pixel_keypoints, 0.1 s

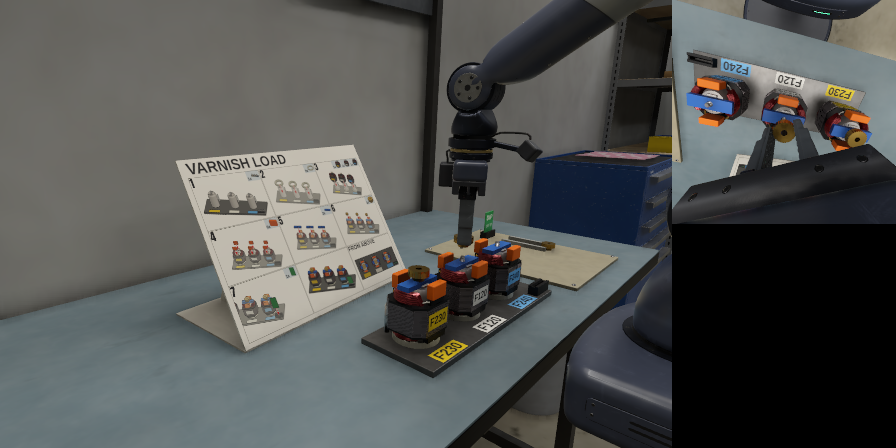R 206 17 723, -1 97 25, -27 24 -93, 29. Base. Camera 331, 0 -97 -25

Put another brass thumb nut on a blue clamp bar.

R633404501627511495626521507 B500500500
